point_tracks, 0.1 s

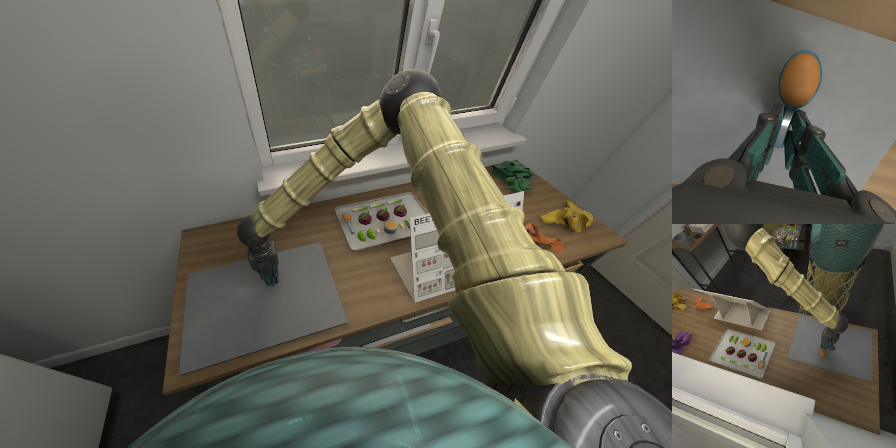R -217 174 859, 1 67 74, 97 -20 17, 14. Base. Head -15 48. Camera 821, 0 -67 -74
0: (262.6, 253.9, 0.770)
1: (265.4, 275.9, 0.856)
2: (275.5, 273.5, 0.862)
base: (0.000, 0.000, 0.000)
head: (-0.261, 0.838)

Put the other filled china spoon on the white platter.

0: (262.8, 253.2, 0.768)
1: (266.2, 275.1, 0.855)
2: (275.1, 273.1, 0.860)
